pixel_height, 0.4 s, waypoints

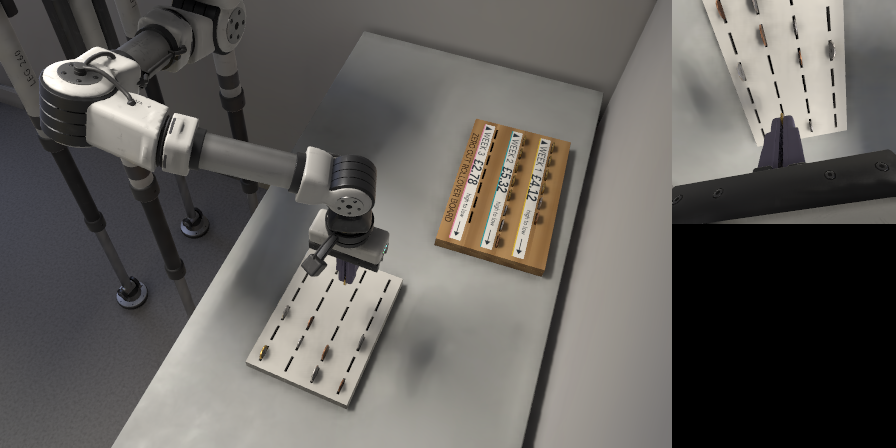R 20 869 530, -1 100 0, -92 0 40, 2. Base. Camera 978, 0 81 59, 100 0 0

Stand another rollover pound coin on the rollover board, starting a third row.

R402211117501498499498 B500500500
